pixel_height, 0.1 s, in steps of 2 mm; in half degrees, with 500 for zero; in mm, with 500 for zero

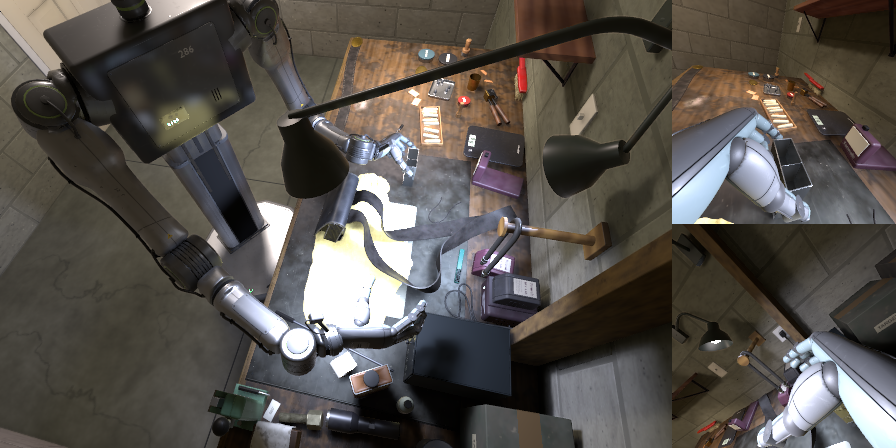R 97 773 259, 50 21 84, 86 0 -51, 108, tips 18 -7 148, 25 118 149, 5 119 150, -15 120 144, -33 118 125. L 219 984 826, 69 70 -15, -21 0 -98, 72, tips 18 5 148, 18 -116 150, 8 -52 87, -12 -49 75, -26 -47 69. Camera 1886, -4 87 50, 100 5 0

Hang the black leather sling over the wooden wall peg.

R394293556500500500501t501499500i500499500m500500500r500500500l500500500 L410158453500500500499t500501500i500500500m500500500r500500502l501500502
